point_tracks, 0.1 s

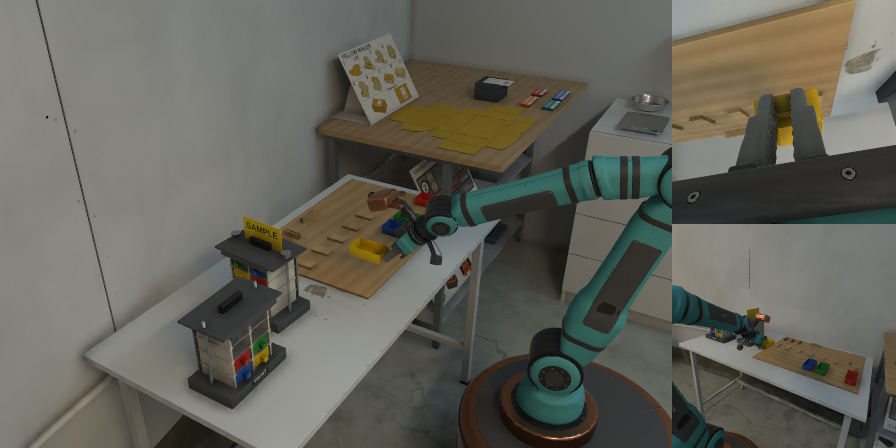R 148 88 1773, -53 49 69, -55 42 -72, 13. Base. Camera 1045, -2 -88 -48
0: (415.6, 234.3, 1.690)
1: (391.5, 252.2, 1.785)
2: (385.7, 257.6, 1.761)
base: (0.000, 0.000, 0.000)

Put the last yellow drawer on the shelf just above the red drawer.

0: (407.6, 246.6, 1.636)
1: (381.0, 264.8, 1.725)
2: (377.3, 268.3, 1.711)
